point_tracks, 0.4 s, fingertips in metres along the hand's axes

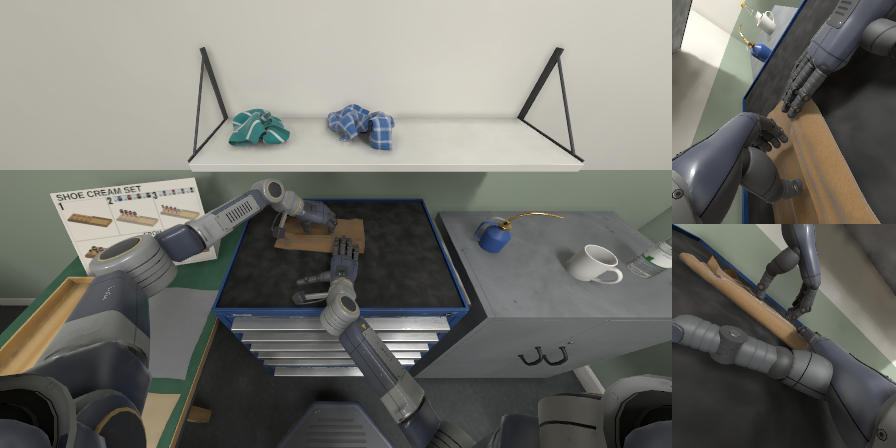R 10 151 722, 5 30 95, 6 -95 30, 96, tips 122 2 33, 27 145 96, 4 154 101, -18 145 97, -40 123 85. L -56 21 758, 4 46 88, -100 5 2, 55, tips 15 -12 124, 21 -82 125, 4 -82 126, -12 -83 122, -28 -85 109. Base. Head 0 46. Camera 1549, 0 -70 -72
0: (336.4, 265.2, 0.608)
1: (337.0, 288.6, 0.704)
2: (338.9, 252.0, 0.739)
3 thumb: (0.122, 0.002, 0.033)
4 index: (0.027, 0.145, 0.096)
5 middle: (0.004, 0.154, 0.101)
6 ring: (-0.018, 0.145, 0.097)
7 little: (-0.040, 0.123, 0.085)
10: (314.1, 210.9, 0.651)
11: (307.4, 229.7, 0.758)
12: (329.6, 228.5, 0.757)
13 thumb: (0.015, -0.012, 0.124)
14 index: (0.021, -0.082, 0.125)
15 middle: (0.004, -0.082, 0.126)
16 ring: (-0.012, -0.083, 0.122)
17 little: (-0.028, -0.085, 0.109)
base: (0.000, 0.000, 0.000)
head: (0.002, 0.798)

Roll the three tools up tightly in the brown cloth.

0: (336.6, 265.3, 0.610)
1: (337.1, 288.9, 0.705)
2: (339.0, 252.5, 0.741)
3 thumb: (0.122, 0.000, 0.032)
4 index: (0.027, 0.143, 0.097)
5 middle: (0.004, 0.153, 0.103)
6 ring: (-0.018, 0.145, 0.098)
10: (313.7, 210.3, 0.641)
11: (307.0, 228.6, 0.750)
12: (329.6, 227.4, 0.748)
13 thumb: (0.015, -0.011, 0.124)
14 index: (0.021, -0.082, 0.126)
16 ring: (-0.012, -0.084, 0.122)
